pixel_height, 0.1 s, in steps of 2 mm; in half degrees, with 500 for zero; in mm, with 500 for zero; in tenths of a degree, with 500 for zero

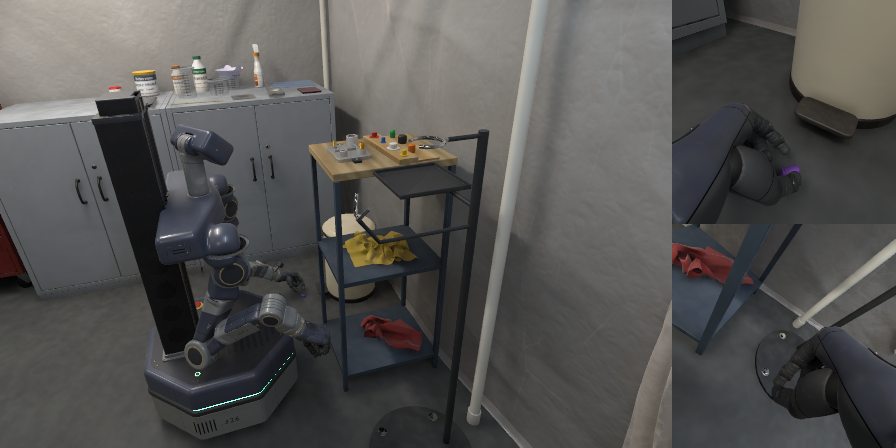R -94 892 913, 1 100 0, 95 -1 30, 0, tips 15 41 124, 17 53 125, 6 44 68, -10 41 60, -21 40 55. L -224 1188 1647, 57 76 -30, -47 0 -89, 12, tips 15 -28 124, 15 -66 126, 7 -44 74, -10 -40 66, -21 -39 60. Base. Camera 1231, -2 45 89, 100 4 0

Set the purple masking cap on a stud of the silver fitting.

R317352169t501504499i500498499m500500500r500500500l501499500 L300290019501501499500t500500500i500500500m500500500r500500500l500500500 B500500500
